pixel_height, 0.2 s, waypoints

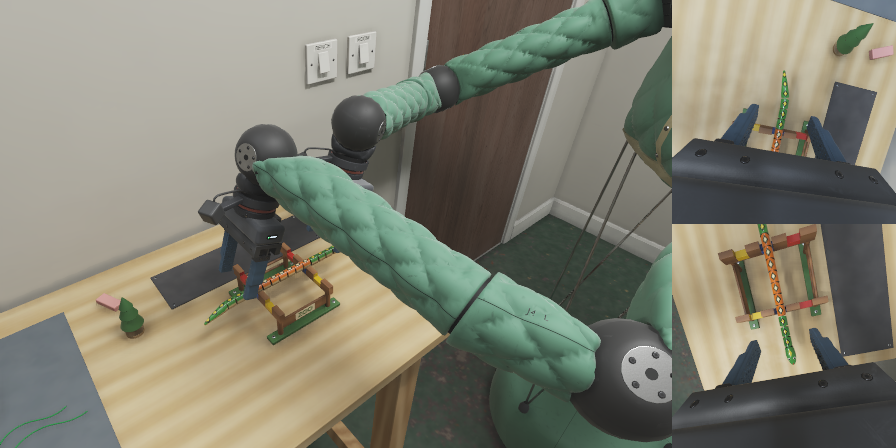R -12 488 628, -25 95 -21, -63 0 77, 69. L -151 489 515, -27 94 -21, -64 -1 77, 69. Camera 592, 1 59 80, 100 -1 0

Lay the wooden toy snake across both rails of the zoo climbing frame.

R345217159500500500521 L245265159500501500521
